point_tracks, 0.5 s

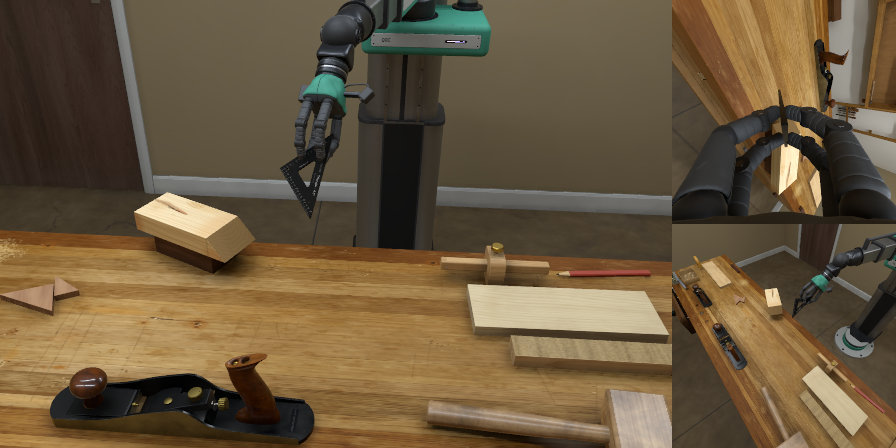R -41 -126 1146, -20 95 -24, -28 -29 -91, 0, tips 18 -10 145, 18 7 145, -18 9 146, -18 -6 146. Camera 685, 0 -85 -53
0: (325.9, 93.7, 1.175)
1: (313.9, 155.7, 1.155)
2: (310.4, 151.3, 1.137)
3: (0.018, -0.010, 0.145)
4: (0.018, 0.007, 0.145)
5: (-0.018, 0.009, 0.146)
6: (-0.018, -0.006, 0.146)

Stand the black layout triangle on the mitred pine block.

0: (261.3, 102.4, 1.168)
1: (267.7, 167.1, 1.162)
2: (261.5, 165.4, 1.144)
3: (0.018, -0.002, 0.141)
4: (0.018, -0.002, 0.141)
5: (-0.018, -0.008, 0.138)
6: (-0.018, 0.015, 0.134)
